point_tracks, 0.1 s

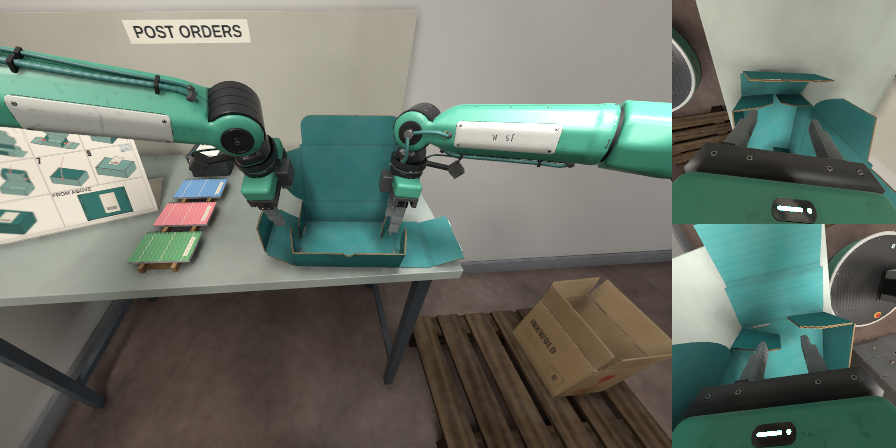R 127 -11 605, -9 77 63, -3 63 -77, 48. L -107 -45 537, 12 44 89, 7 -90 44, 76. Base. Head 1 41. Camera 465, 0 -75 -66
0: (404.5, 170.7, 0.529)
1: (389.4, 209.1, 0.632)
2: (393.3, 227.9, 0.579)
10: (259.5, 162.1, 0.430)
11: (285.2, 181.0, 0.558)
12: (277.8, 222.0, 0.516)
base: (0.000, 0.000, 0.000)
head: (0.020, 0.717)

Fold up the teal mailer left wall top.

0: (404.2, 171.9, 0.533)
1: (389.4, 210.3, 0.635)
2: (393.3, 229.0, 0.581)
10: (271.5, 174.8, 0.447)
11: (292.0, 191.2, 0.575)
12: (287.1, 231.5, 0.531)
base: (0.000, 0.000, -0.001)
